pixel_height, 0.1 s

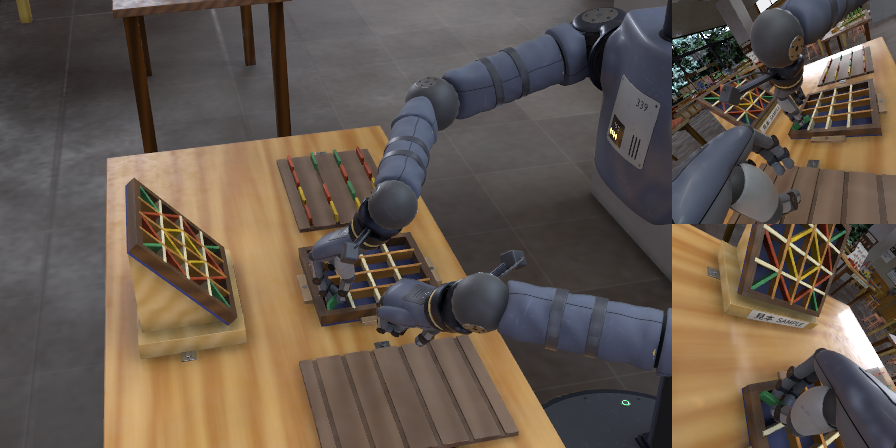R -30 891 1228, 4 100 6, -87 0 50, 1, tips 15 38 125, 23 55 126, 5 53 125, -11 42 56, -22 42 51. L 79 836 1058, -6 94 33, 72 27 -64, 24, tips 15 -27 124, 24 -66 125, 6 -66 126, -10 -40 66, -21 -39 60. Base. Camera 929, -2 53 85, 100 3 0

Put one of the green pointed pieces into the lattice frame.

R335294036498500502499t502518493i498491497m500490495r500500500l500500500 L409329093500500500499t500499500i500500500m500500500r500500500l500500500 B500500500
